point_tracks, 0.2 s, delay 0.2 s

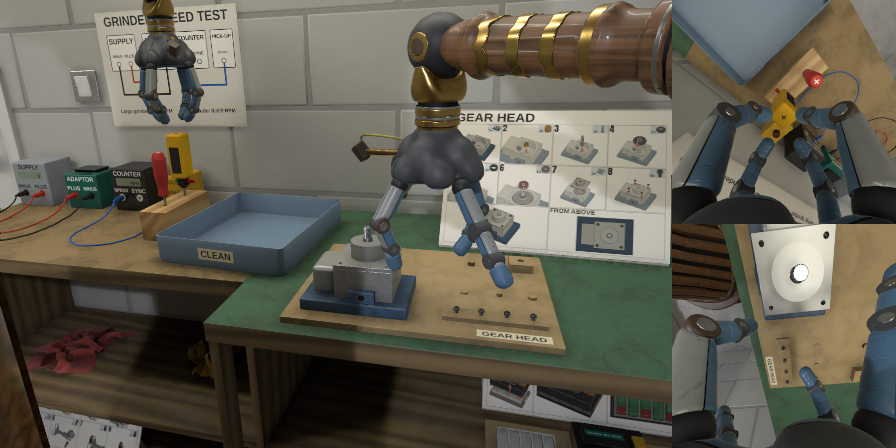R 142 39 708, 3 94 33, 91 -16 37, 92, tips 0 -63 179, 146 0 157, 0 49 179, -146 0 158. L -387 -261 1149, 4 94 33, -27 33 -91, 52, tips 0 36 179, 36 0 179, 0 -35 178, -35 0 179. Base. Camera 1251, -4 -94 -33
0: (434.5, 169.7, 0.669)
1: (398.6, 256.7, 0.688)
2: (462.8, 242.8, 0.729)
3: (0.000, -0.063, 0.179)
4: (0.146, 0.000, 0.157)
5: (0.000, 0.049, 0.179)
6: (-0.146, 0.000, 0.158)
10: (165.0, 60.5, 1.109)
11: (163.9, 115.4, 1.117)
12: (181.1, 111.7, 1.182)
13: (0.000, 0.036, 0.179)
14: (0.036, 0.000, 0.179)
15: (0.000, -0.035, 0.178)
16: (-0.035, 0.000, 0.179)
base: (0.000, 0.000, 0.000)

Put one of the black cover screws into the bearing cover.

0: (453.3, 186.2, 0.663)
1: (427.5, 270.8, 0.689)
2: (470.4, 261.0, 0.716)
3: (0.000, -0.042, 0.174)
5: (0.000, 0.029, 0.163)
10: (165.0, 60.5, 1.109)
11: (163.8, 115.4, 1.116)
12: (181.1, 111.7, 1.182)
14: (0.036, 0.000, 0.178)
15: (0.000, -0.036, 0.178)
16: (-0.036, 0.000, 0.179)
